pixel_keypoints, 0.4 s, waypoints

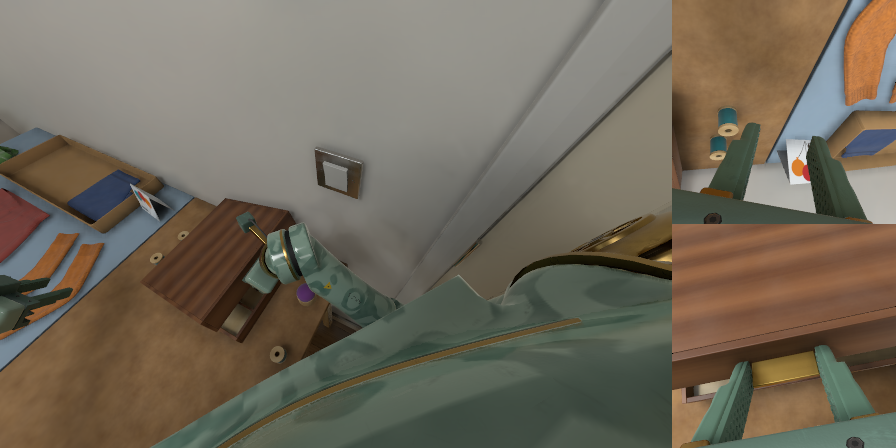R -167 93 502, -52 24 82, 44 -75 50, 50. L -595 135 471, -10 1 100, -89 -45 -8, 39. Base. Camera 619, 0 -57 -82

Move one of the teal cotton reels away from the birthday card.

R441551498416579503433542496 L175602628243567607266587587 B500500500
